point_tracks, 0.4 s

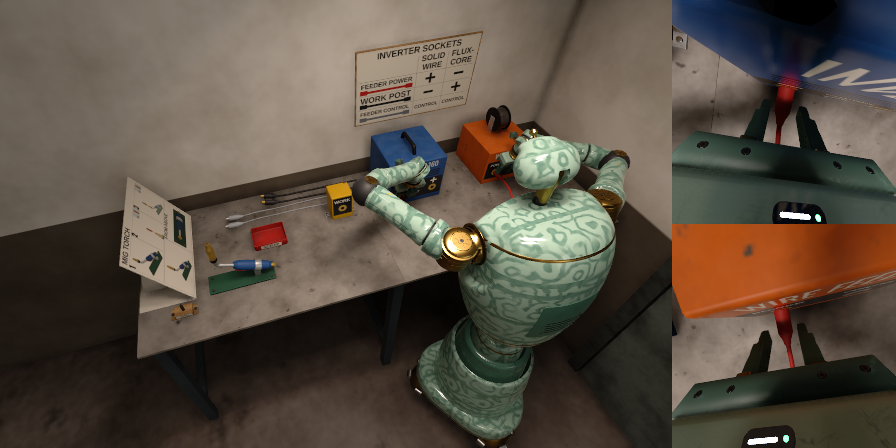R 700 -226 1664, -8 38 92, 96 -23 18, 37. L 271 -115 1596, -8 38 92, 96 -23 18, 37. Base. Camera 2020, -3 -67 -74
0: (515.7, 153.8, 1.554)
1: (495.4, 170.6, 1.659)
2: (507.2, 167.9, 1.669)
10: (409.5, 180.3, 1.486)
11: (408.6, 193.0, 1.601)
12: (395.6, 196.1, 1.591)
base: (0.000, 0.000, 0.000)

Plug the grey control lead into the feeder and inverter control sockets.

0: (520.2, 137.6, 1.475)
1: (499.4, 159.5, 1.570)
2: (507.1, 154.9, 1.589)
10: (406.4, 171.3, 1.426)
11: (403.0, 185.6, 1.543)
12: (391.1, 190.9, 1.524)
